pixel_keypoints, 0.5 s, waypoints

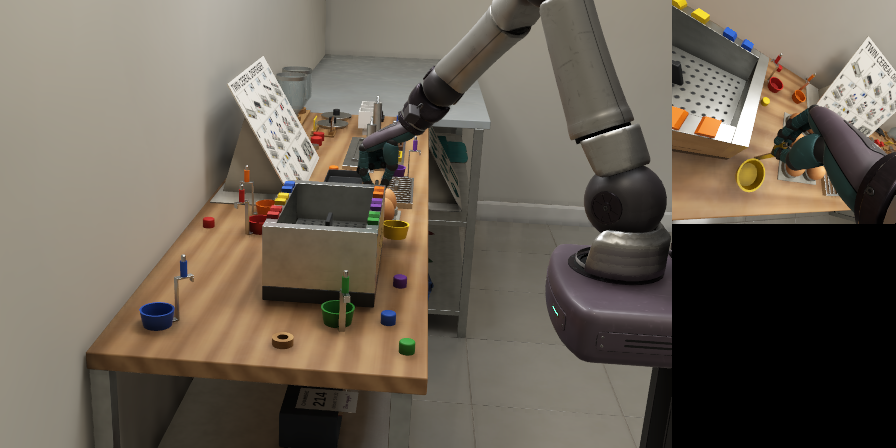R 80 -72 1697, -3 95 32, -93 -15 34, 2, tips 16 38 125, 24 54 125, 6 56 126, -10 40 62, -21 40 56. Base. Camera 593, 3 -94 -33

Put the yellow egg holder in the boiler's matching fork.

R537255465539352467531350465t500510496i499497499m500493497r500500497l500501497 B500500500
